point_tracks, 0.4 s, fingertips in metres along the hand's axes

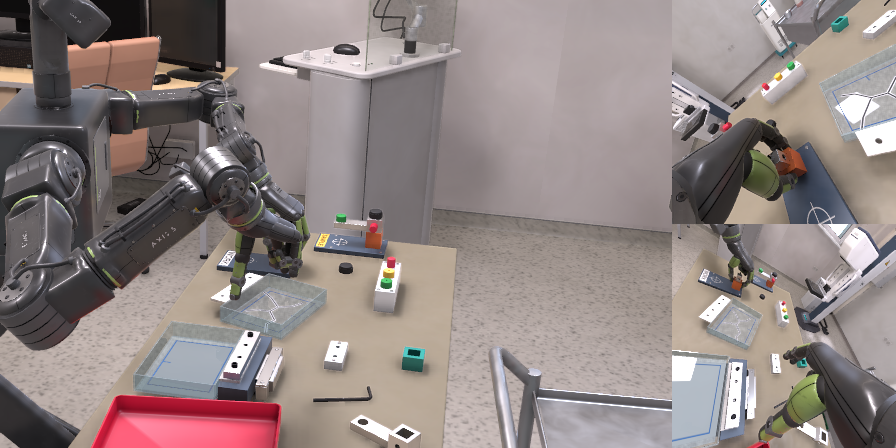R -110 85 1325, -5 92 38, 63 -27 73, 96, tips 15 -12 123, 24 105 124, 6 106 125, -10 40 66, -21 39 60. L -110 51 1796, -5 93 36, -98 -11 15, 28, tips 14 -24 124, 23 -67 125, 6 -67 125, -10 -42 56, -22 -42 51. Base. Camera 759, 5 -93 -37
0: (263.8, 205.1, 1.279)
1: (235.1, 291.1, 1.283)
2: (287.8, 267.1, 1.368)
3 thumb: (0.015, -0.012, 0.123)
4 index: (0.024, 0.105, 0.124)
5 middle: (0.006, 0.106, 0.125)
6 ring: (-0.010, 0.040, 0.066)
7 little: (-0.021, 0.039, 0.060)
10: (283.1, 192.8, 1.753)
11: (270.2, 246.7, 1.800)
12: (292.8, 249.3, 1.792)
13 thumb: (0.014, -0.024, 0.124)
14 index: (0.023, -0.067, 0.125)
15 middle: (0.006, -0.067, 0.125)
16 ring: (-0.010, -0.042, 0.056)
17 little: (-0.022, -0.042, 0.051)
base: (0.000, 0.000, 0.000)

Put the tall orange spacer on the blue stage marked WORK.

0: (263.9, 205.2, 1.279)
1: (235.1, 291.2, 1.283)
2: (287.9, 267.2, 1.368)
4 index: (0.023, 0.106, 0.124)
10: (283.4, 195.1, 1.755)
11: (274.1, 249.3, 1.801)
12: (289.6, 251.1, 1.796)
13 thumb: (0.017, -0.052, 0.115)
14 index: (0.022, -0.054, 0.121)
15 middle: (0.005, -0.053, 0.119)
17 little: (-0.021, -0.041, 0.052)
